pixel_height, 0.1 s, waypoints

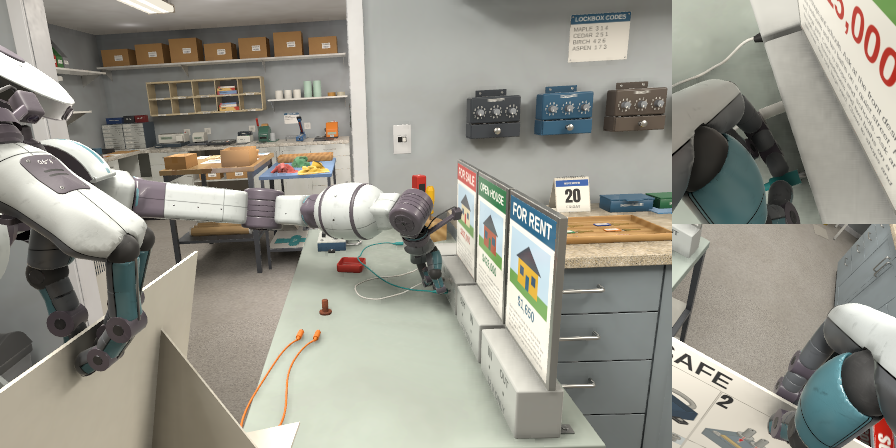R -214 187 360, -13 99 1, 97 13 -18, 0, tips 22 44 152, 29 61 154, 7 62 154. L 236 485 1108, 28 93 -24, 3 -26 -96, 0, tips 24 -44 133, 28 -68 136, 9 -56 78. Base. Camera 517, -1 25 97, 100 5 0

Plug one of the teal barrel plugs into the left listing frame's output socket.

R095341331500500500500t503529487i499480490m500491495 L440293033500500500501t505480489i503519488m500500499 B500500500
